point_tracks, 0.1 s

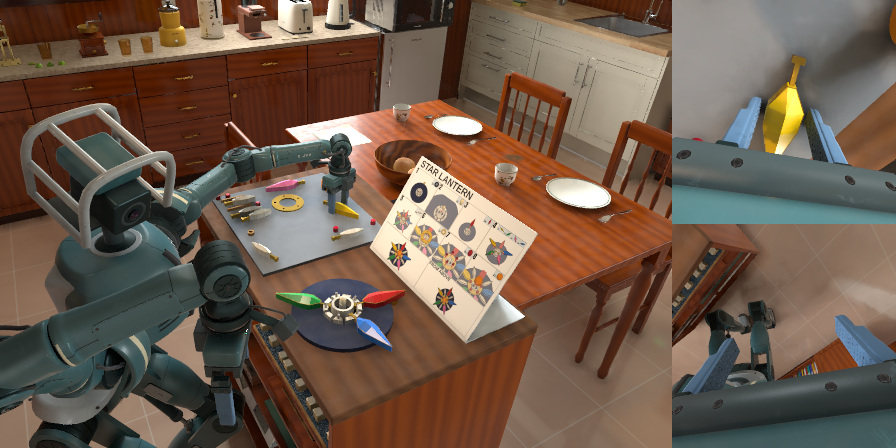R -149 233 788, -3 83 55, -1 55 -84, 110. L 6 -57 1697, -3 83 55, 64 -41 65, 52. Base. Camera 911, 2 -83 -55
0: (226.9, 321.2, 0.722)
1: (240.9, 348.2, 0.842)
2: (225.7, 418.9, 0.734)
10: (338.4, 171.5, 1.631)
11: (344.1, 200.8, 1.721)
12: (329.8, 209.5, 1.674)
base: (0.000, 0.000, 0.000)

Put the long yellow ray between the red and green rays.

10: (338.4, 171.5, 1.631)
11: (340.4, 203.1, 1.708)
12: (333.7, 207.1, 1.686)
